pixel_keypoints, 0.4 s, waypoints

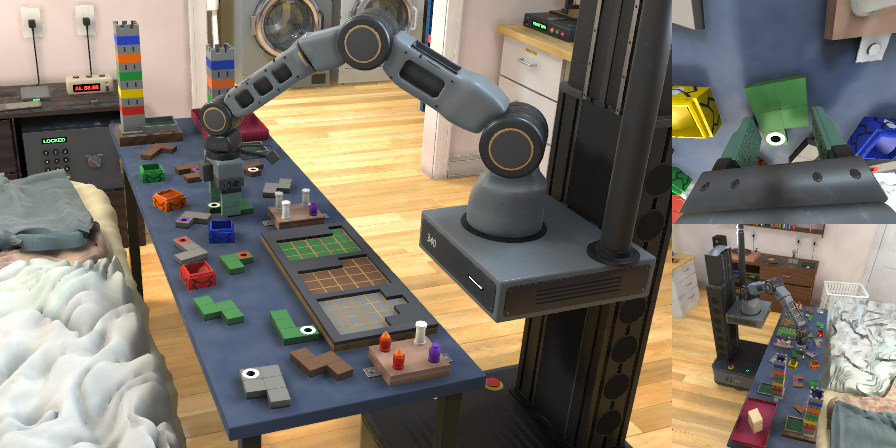R -228 -44 1711, -3 91 41, 43 38 -82, 63. Base. Camera 707, 3 -91 -42

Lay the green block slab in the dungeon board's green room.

R387386500384459496394477505 B500500500
